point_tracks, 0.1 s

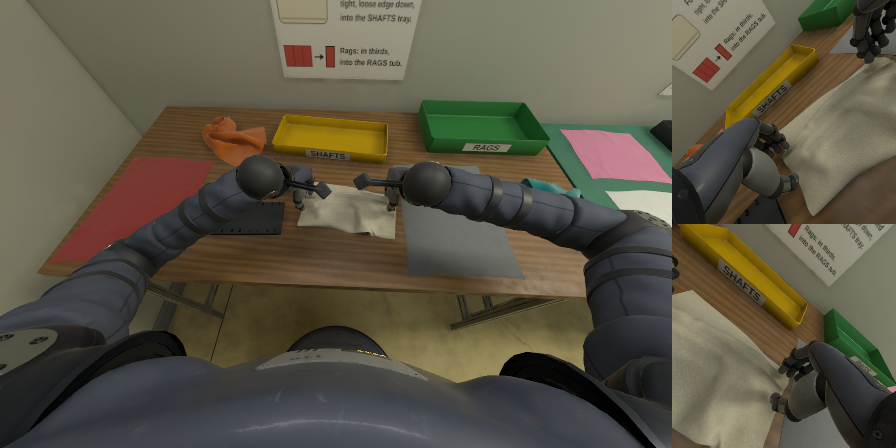R 140 -61 585, 0 49 87, 9 -87 49, 32, tips 16 26 123, 21 72 125, 4 74 125, -13 74 122, -28 75 109. L -81 -67 591, 1 49 87, -26 84 -47, 38, tips 15 -20 124, 21 -73 125, 4 -74 125, -13 -73 122, -27 -75 109. Base. Head 3 58. Camera 1351, 0 -53 -85
0: (400.4, 167.1, 0.480)
1: (389.1, 207.9, 0.572)
2: (388.5, 191.5, 0.597)
3: (0.016, 0.026, 0.123)
4: (0.021, 0.072, 0.125)
5: (0.004, 0.074, 0.125)
6: (-0.013, 0.074, 0.122)
7: (-0.028, 0.075, 0.109)
10: (296.8, 164.9, 0.486)
11: (300.5, 206.3, 0.577)
12: (307.6, 188.9, 0.604)
13: (0.015, -0.020, 0.124)
14: (0.021, -0.073, 0.125)
15: (0.004, -0.074, 0.125)
16: (-0.013, -0.073, 0.122)
17: (-0.027, -0.075, 0.109)
base: (0.000, 0.000, 0.000)
head: (0.052, 1.013)

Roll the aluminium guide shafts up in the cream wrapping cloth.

0: (399.3, 170.8, 0.488)
1: (388.4, 210.2, 0.580)
2: (387.8, 194.5, 0.605)
3: (0.015, 0.022, 0.124)
4: (0.021, 0.073, 0.125)
5: (0.004, 0.072, 0.125)
6: (-0.013, 0.073, 0.121)
7: (-0.027, 0.074, 0.109)
10: (297.3, 167.9, 0.493)
11: (301.4, 207.3, 0.585)
12: (307.5, 192.2, 0.609)
13: (0.015, -0.027, 0.123)
14: (0.021, -0.069, 0.125)
15: (0.004, -0.072, 0.125)
